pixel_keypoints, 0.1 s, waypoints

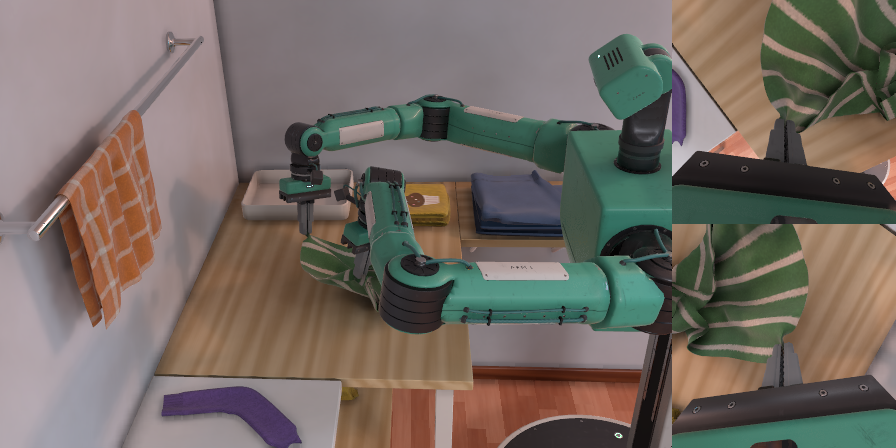R -70 10 1685, 0 95 30, -87 14 -46, 2. L 52 98 1525, -19 82 53, 78 -21 59, 2. Base. Camera 1807, -6 -86 -51

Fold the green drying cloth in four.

R468410491467486488462487489 L538477487524551481518553483 B501500500
